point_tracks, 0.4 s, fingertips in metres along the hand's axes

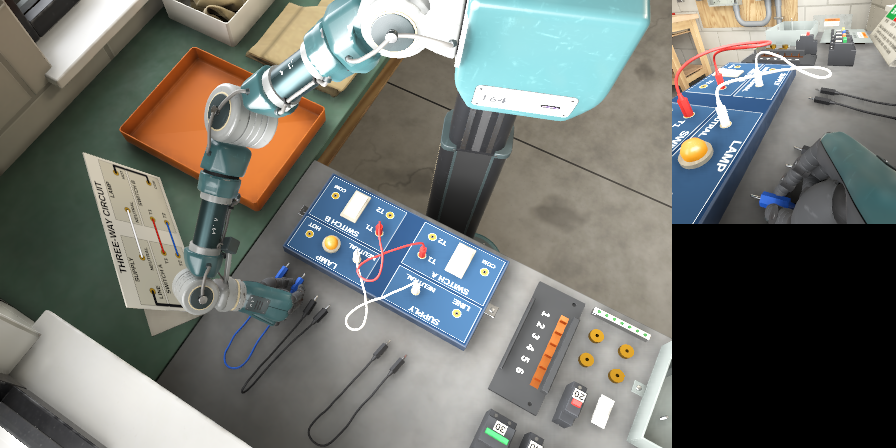R -82 128 1162, 40 -14 91, 83 47 -29, 0, tips 17 35 124, 16 56 126, 6 44 66, -10 40 59, -21 40 53. Base. Camera 1113, -5 -43 -90
0: (264.8, 301.4, 1.054)
1: (290.8, 283.2, 1.165)
2: (298.7, 288.2, 1.160)
3 thumb: (0.017, 0.035, 0.124)
4 index: (0.016, 0.056, 0.126)
5 middle: (0.006, 0.044, 0.066)
6 ring: (-0.010, 0.040, 0.059)
7 little: (-0.021, 0.040, 0.053)
base: (0.000, 0.000, 0.000)

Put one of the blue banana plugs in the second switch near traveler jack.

0: (262.9, 295.8, 1.031)
1: (289.5, 277.8, 1.143)
2: (297.6, 282.8, 1.137)
3 thumb: (0.018, 0.054, 0.117)
4 index: (0.020, 0.036, 0.117)
5 middle: (0.006, 0.045, 0.063)
6 ring: (-0.010, 0.041, 0.057)
7 little: (-0.022, 0.041, 0.050)
